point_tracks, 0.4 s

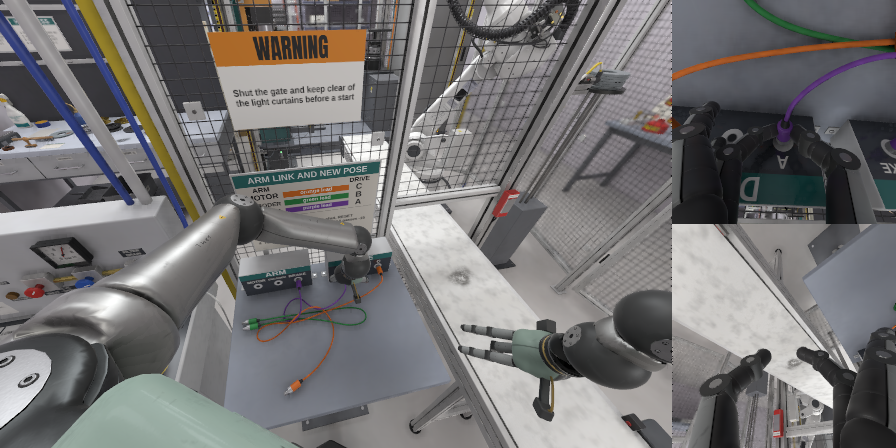R 377 281 516, 13 48 87, -93 -24 27, 29, tips 0 -24 145, 23 98 133, 0 22 147, -23 98 133. L 30 194 861, -10 37 92, -97 15 -17, 10, tips 0 15 144, 23 -78 145, 0 -13 146, -23 -77 145. Base. Head 21 42. Camera 1640, 0 -74 -67
0: (547.2, 353.9, 0.412)
1: (524.5, 359.1, 0.509)
2: (498.8, 350.3, 0.522)
3: (0.000, -0.024, 0.145)
4: (0.023, 0.098, 0.133)
5: (0.000, 0.022, 0.147)
6: (-0.023, 0.098, 0.133)
10: (348.5, 271.0, 0.750)
11: (339.2, 278.1, 0.858)
12: (347.4, 276.6, 0.863)
13: (0.000, 0.015, 0.144)
14: (0.023, -0.078, 0.145)
15: (0.000, -0.013, 0.146)
16: (-0.023, -0.077, 0.145)
base: (0.000, 0.000, 0.000)
head: (0.374, 0.733)

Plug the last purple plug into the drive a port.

0: (546.9, 353.6, 0.412)
1: (524.3, 358.9, 0.510)
2: (498.7, 350.1, 0.523)
4: (0.023, 0.103, 0.129)
6: (-0.023, 0.103, 0.129)
10: (347.2, 267.8, 0.758)
11: (339.7, 274.8, 0.868)
12: (345.2, 273.8, 0.871)
13: (0.000, -0.011, 0.130)
15: (0.000, 0.025, 0.121)
head: (0.371, 0.732)
